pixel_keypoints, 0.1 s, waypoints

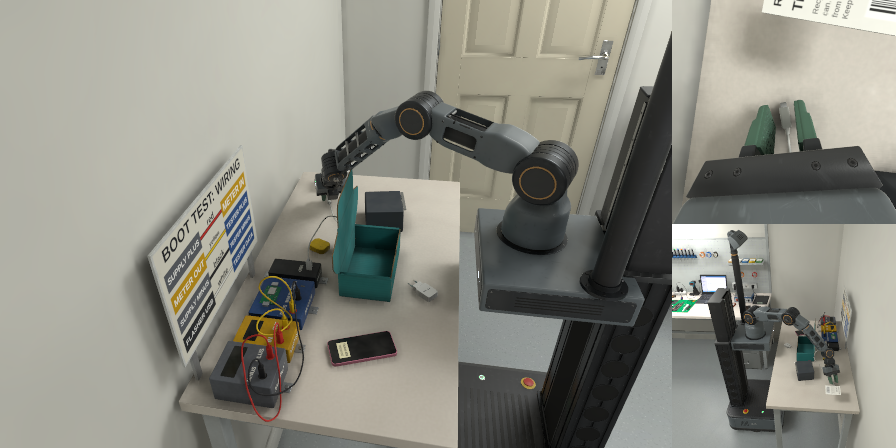R -23 -99 1616, -9 36 93, 98 -12 15, 27. Base. Camera 1682, -4 -83 -56

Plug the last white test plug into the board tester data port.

R495433504485459503499456503 B500500499
